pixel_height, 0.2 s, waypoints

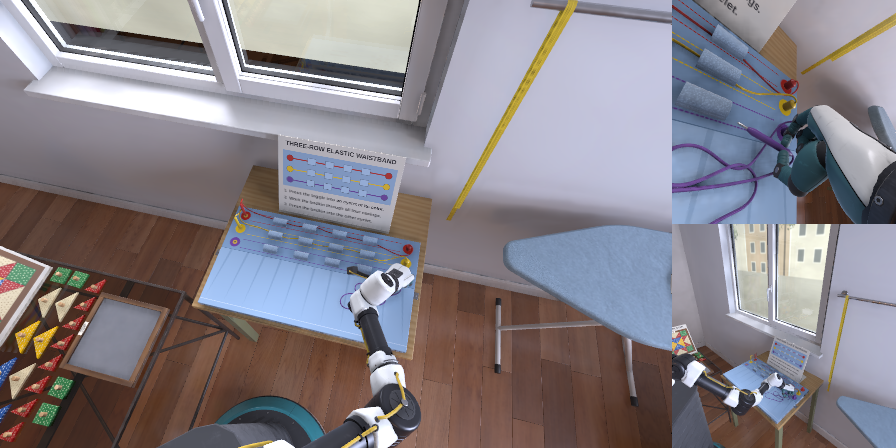R 187 1096 374, 18 98 -12, 56 0 83, 0, tips 17 36 106, 20 55 108, 6 45 62, -10 43 56, -22 42 51. Base. Camera 1118, -1 88 48, 100 1 0

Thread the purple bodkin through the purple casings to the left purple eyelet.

R396282013500495499500t501511495i501488492m500500500r500500500l500500500 B500500500
